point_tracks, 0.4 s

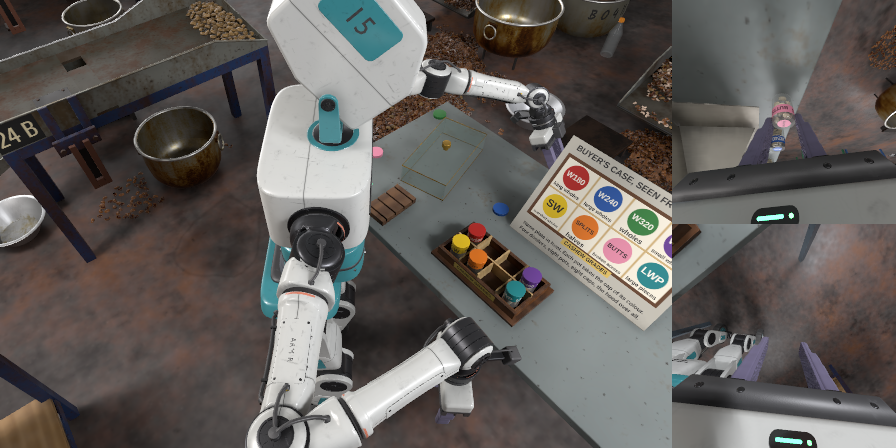R 202 338 913, 3 62 78, -6 78 -62, 57. L 678 -160 1439, 48 76 43, 58 -65 49, 41. Base. Camera 1109, -3 -62 -78
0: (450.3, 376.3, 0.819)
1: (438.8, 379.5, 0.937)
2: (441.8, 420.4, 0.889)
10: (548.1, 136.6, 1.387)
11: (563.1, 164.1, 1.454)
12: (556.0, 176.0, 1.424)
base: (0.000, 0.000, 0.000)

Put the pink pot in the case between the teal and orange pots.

10: (554.0, 119.2, 1.338)
11: (569.1, 149.2, 1.403)
12: (562.6, 160.0, 1.376)
